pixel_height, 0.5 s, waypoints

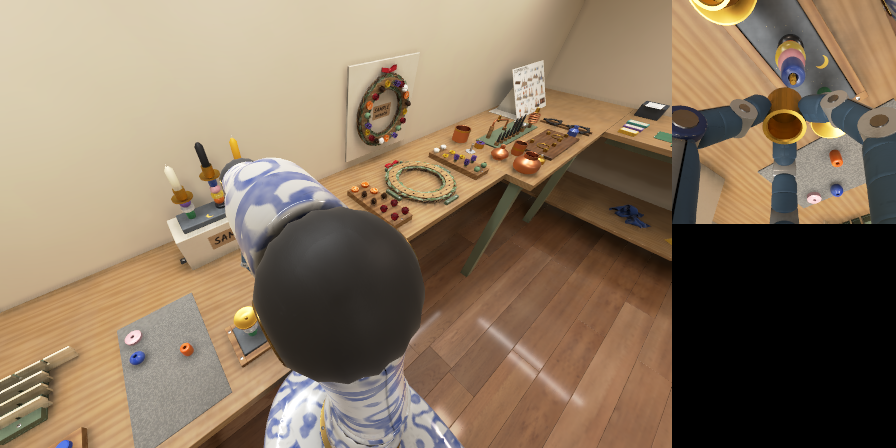R -148 493 354, 0 100 0, -51 0 -86, 21, tips 0 -18 145, 16 10 145, -16 10 145. Base. Camera 681, 0 69 72, 100 0 0

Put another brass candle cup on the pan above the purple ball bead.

R237302166499485501497t500529482i466479472m535481472 B500500500
